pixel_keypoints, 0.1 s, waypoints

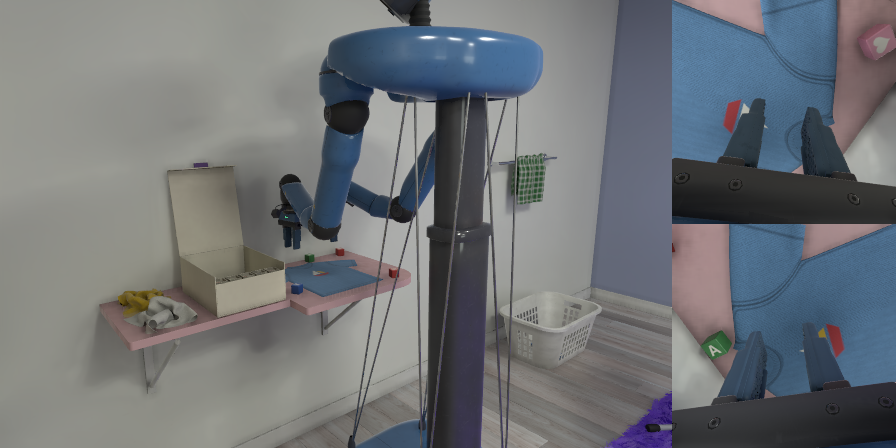R -19 52 1853, 2 98 21, 46 17 -87, 36. L -160 77 1750, 2 98 20, -73 -13 67, 36. Base. Camera 556, -1 -98 -21

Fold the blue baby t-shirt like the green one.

R494475501491518501497523501 L455484500451530501461533501 B500500499
